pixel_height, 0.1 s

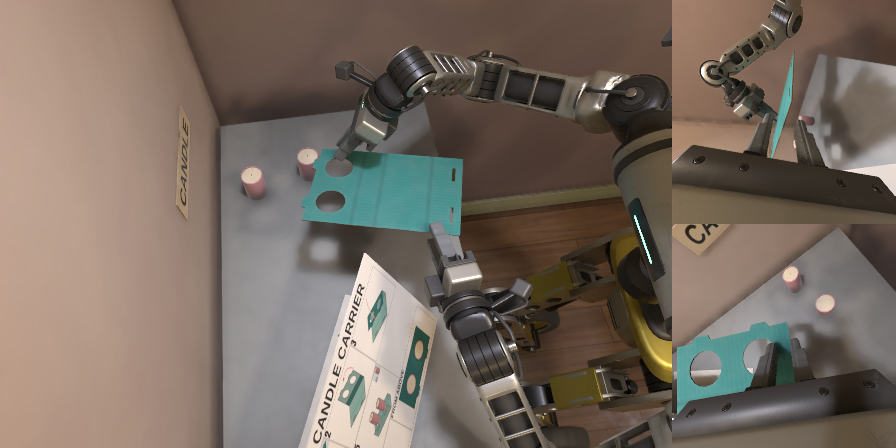R -24 767 563, -54 84 -7, 18 20 96, 20. L 125 736 360, -20 20 96, 1 98 -21, 30. Base. Camera 994, -4 88 47, 100 5 0

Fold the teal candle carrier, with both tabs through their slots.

R342147226500500500481 L435231255500500500500 B500500500
